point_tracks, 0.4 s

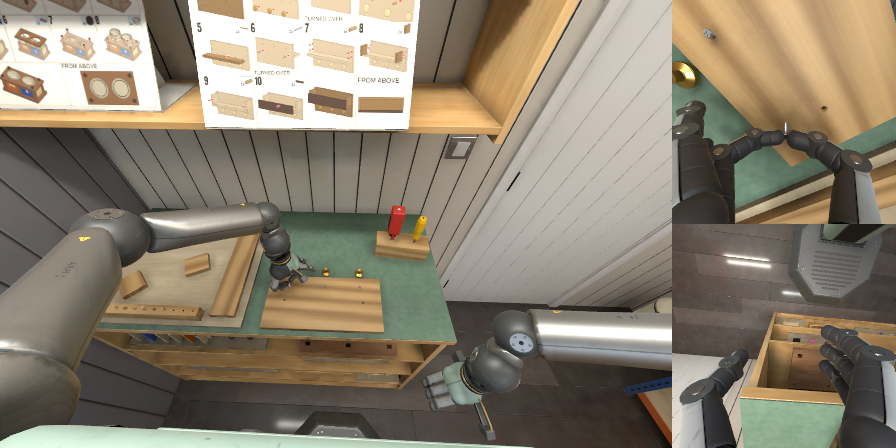R 288 421 615, 0 69 73, -99 10 -10, 83, tips 0 -51 145, 23 50 147, 0 50 146, -23 50 147. L -157 197 824, 2 66 75, -68 56 -48, 2, tips 0 12 129, 23 -90 139, 0 -8 130, -23 -90 138. Base. Head 2 47. Camera 1641, 0 -68 -73
0: (468.3, 379.7, 0.528)
1: (468.6, 386.7, 0.620)
2: (429.8, 393.7, 0.610)
3: (0.000, -0.051, 0.145)
4: (0.023, 0.050, 0.147)
5: (0.000, 0.050, 0.146)
6: (-0.023, 0.050, 0.147)
10: (281.9, 262.1, 0.735)
11: (285.9, 283.7, 0.819)
12: (290.9, 279.3, 0.830)
13: (0.000, 0.012, 0.129)
14: (0.023, -0.090, 0.139)
15: (0.000, -0.008, 0.130)
16: (-0.023, -0.090, 0.138)
base: (0.000, 0.000, 0.000)
head: (0.040, 0.820)

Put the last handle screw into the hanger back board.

0: (468.4, 379.6, 0.528)
1: (468.6, 386.6, 0.620)
2: (429.8, 393.6, 0.610)
4: (0.023, 0.050, 0.146)
5: (0.000, 0.050, 0.147)
10: (282.2, 262.8, 0.738)
11: (286.4, 284.0, 0.822)
12: (290.9, 280.0, 0.832)
13: (0.000, 0.010, 0.128)
15: (0.000, -0.005, 0.129)
head: (0.038, 0.820)
